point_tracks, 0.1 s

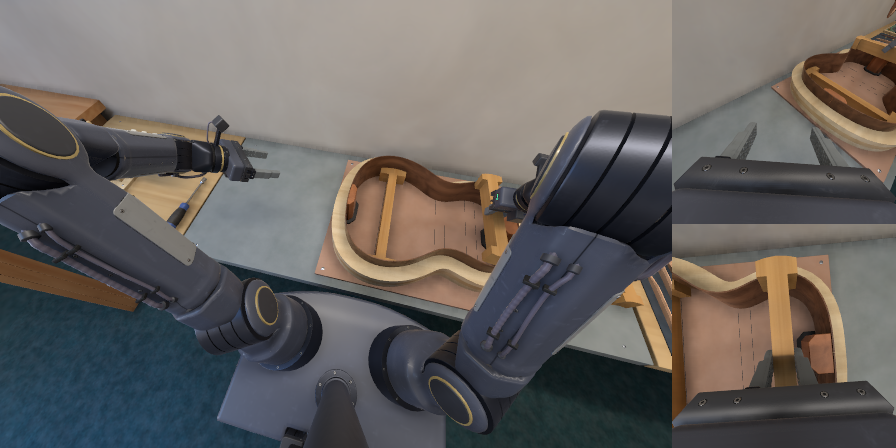R 440 -32 637, 9 18 98, 97 20 -12, 28. L -190 -169 653, 70 -8 71, 52 74 -43, 77. Base. Head 13 60. Camera 1535, 0 -50 -87
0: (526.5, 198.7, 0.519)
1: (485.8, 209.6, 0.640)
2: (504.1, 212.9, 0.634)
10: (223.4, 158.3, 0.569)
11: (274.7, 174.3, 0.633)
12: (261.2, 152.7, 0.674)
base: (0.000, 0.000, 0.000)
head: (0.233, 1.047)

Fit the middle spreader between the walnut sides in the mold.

0: (524.9, 202.0, 0.523)
1: (489.9, 212.1, 0.643)
2: (497.5, 213.5, 0.640)
10: (223.5, 158.2, 0.569)
11: (274.8, 174.3, 0.633)
12: (261.3, 152.7, 0.674)
